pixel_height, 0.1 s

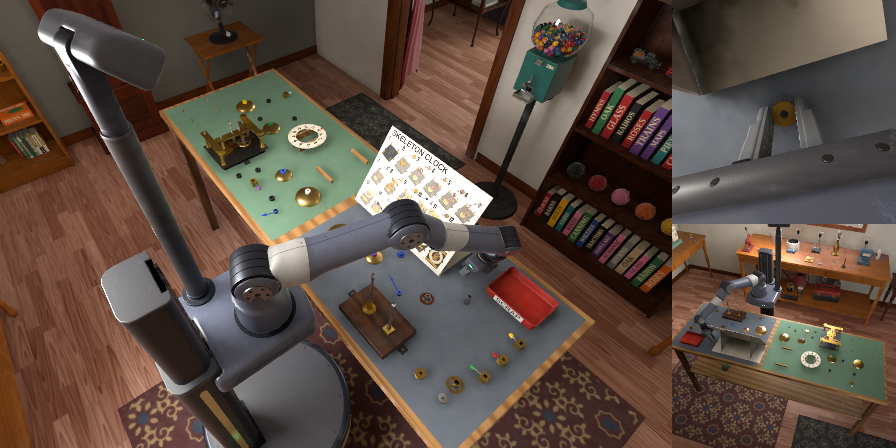R 409 1082 720, -18 96 23, 80 0 61, 25. Base. Camera 1099, 0 77 64, 100 1 0

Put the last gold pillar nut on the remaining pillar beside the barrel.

R468263043500500500492
